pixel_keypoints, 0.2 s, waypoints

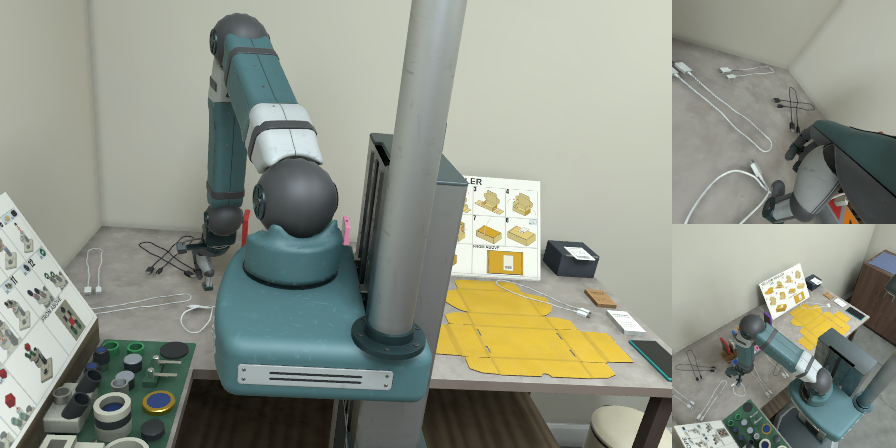R -310 142 1306, -9 94 34, -43 -35 83, 20, tips 16 22 106, 17 71 107, 7 43 73. Base. Camera 707, 10 -93 -37

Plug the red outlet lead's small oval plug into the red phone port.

R377513519377586526375576521t501502500i500499501m500500502
